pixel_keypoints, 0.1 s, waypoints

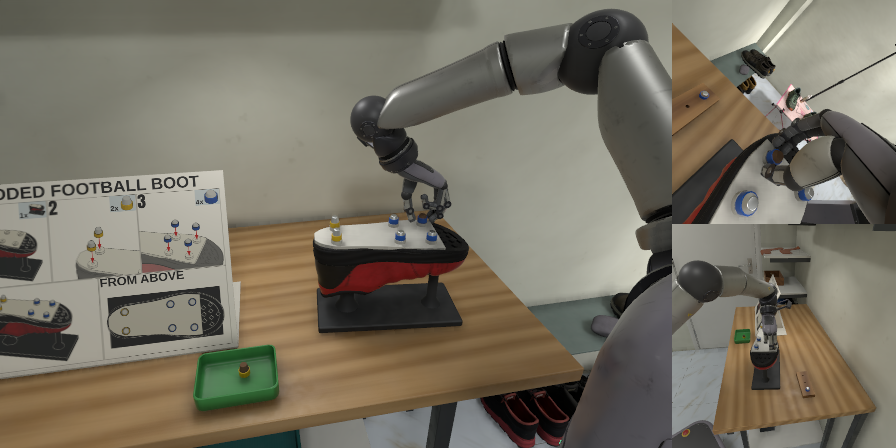R 153 -16 731, 0 88 47, 99 -5 9, 22, tips 12 22 105, 20 57 105, 5 57 105, -8 34 55. Base. Camera 510, 0 -89 -47

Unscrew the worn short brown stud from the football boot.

R591388499576486499593486499t500506500i500496500m500495500r500500500 B500500500
